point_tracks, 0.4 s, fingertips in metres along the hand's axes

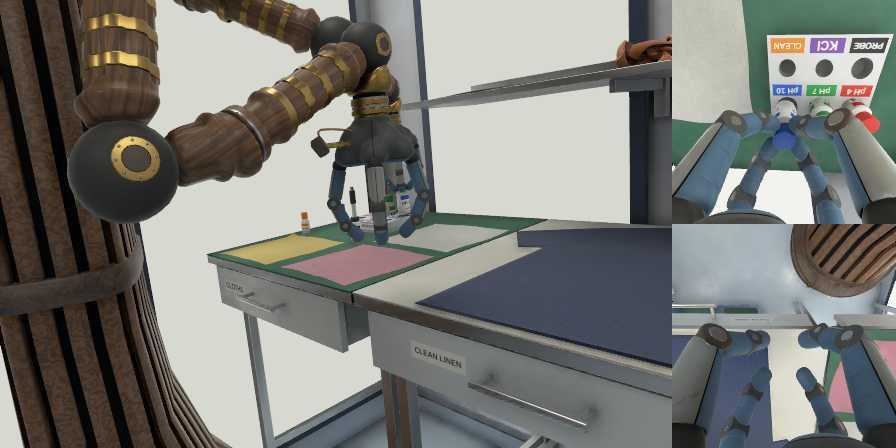R 74 8 809, 11 98 17, 9 -18 98, 55, tips 0 -37 179, 37 0 179, 0 37 179, -37 0 179. L 194 -113 1470, 18 97 16, -98 16 13, 23, tips 0 21 177, 21 0 178, 0 -21 177, -21 1 178. Base. Camera 1083, -11 -98 -17
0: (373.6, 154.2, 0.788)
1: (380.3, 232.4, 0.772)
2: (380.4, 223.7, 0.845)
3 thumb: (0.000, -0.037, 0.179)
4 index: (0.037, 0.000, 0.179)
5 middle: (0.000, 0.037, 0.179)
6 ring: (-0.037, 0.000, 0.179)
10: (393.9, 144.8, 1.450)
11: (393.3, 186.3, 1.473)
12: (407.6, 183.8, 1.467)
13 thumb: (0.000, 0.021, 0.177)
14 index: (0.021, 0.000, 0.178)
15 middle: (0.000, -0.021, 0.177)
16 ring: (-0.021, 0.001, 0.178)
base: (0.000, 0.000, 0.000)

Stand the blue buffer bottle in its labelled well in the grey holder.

0: (373.6, 154.1, 0.788)
1: (380.3, 232.3, 0.772)
2: (380.4, 223.7, 0.845)
3 thumb: (0.000, -0.037, 0.178)
10: (393.5, 145.8, 1.452)
11: (395.4, 186.7, 1.473)
12: (404.7, 185.1, 1.469)
13 thumb: (0.000, 0.014, 0.173)
14 index: (0.007, 0.000, 0.171)
15 middle: (0.000, -0.009, 0.171)
16 ring: (-0.008, 0.000, 0.171)
